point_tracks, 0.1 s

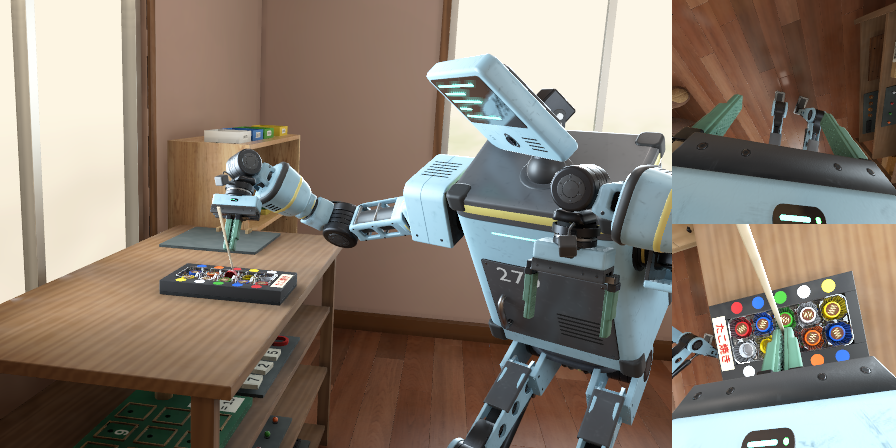R -252 51 1526, -11 94 -32, -99 -7 15, 4. L 361 149 1009, -4 98 18, -76 -15 63, 110. Base. Camera 453, 4 -98 -19
0: (237.1, 197.4, 1.564)
1: (233.7, 244.7, 1.524)
2: (224.1, 243.9, 1.528)
10: (573.5, 243.5, 0.988)
11: (525.8, 308.6, 1.050)
12: (607.7, 328.7, 0.968)
base: (0.000, 0.000, 0.000)

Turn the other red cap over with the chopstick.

0: (235.7, 198.2, 1.552)
1: (231.4, 246.1, 1.514)
2: (223.2, 245.4, 1.517)
10: (573.4, 243.5, 0.987)
11: (525.8, 308.6, 1.050)
12: (607.7, 328.7, 0.968)
